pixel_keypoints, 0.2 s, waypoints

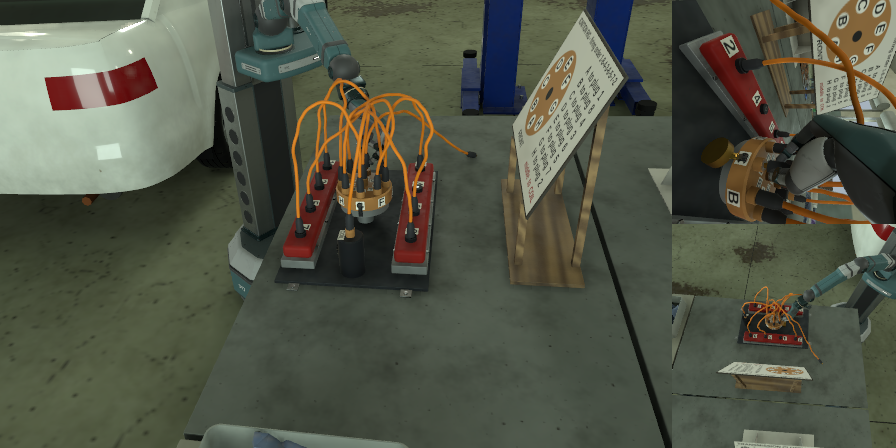R 75 -158 1449, -24 97 -5, 88 19 -44, 2, tips 15 34 124, 16 59 125, 7 45 63. Base. Camera 1660, -7 -83 -55

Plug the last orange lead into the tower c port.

R542335503527405503532406505t504527489i506472486m500500500
